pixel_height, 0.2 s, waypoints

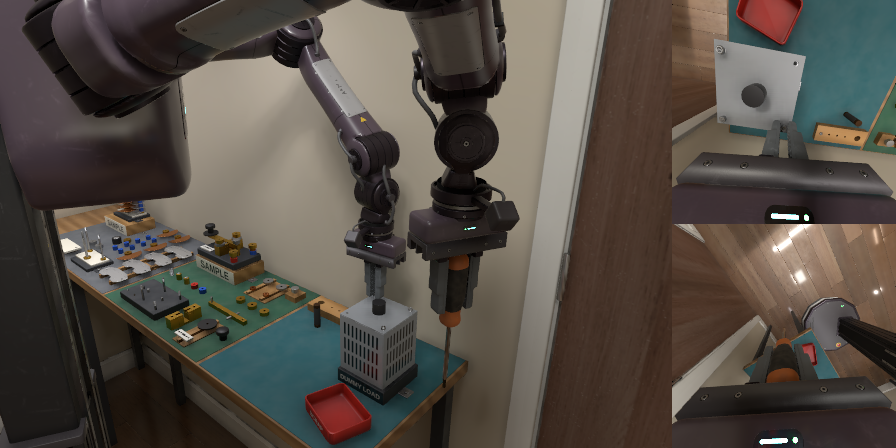R 143 314 548, 0 100 0, -94 0 -34, 29. L 73 480 878, 0 100 0, -79 0 62, 10. Base. Camera 647, 0 36 93, 100 1 0

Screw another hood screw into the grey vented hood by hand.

R451298334500500500471 L374290167500500500513 B500500500
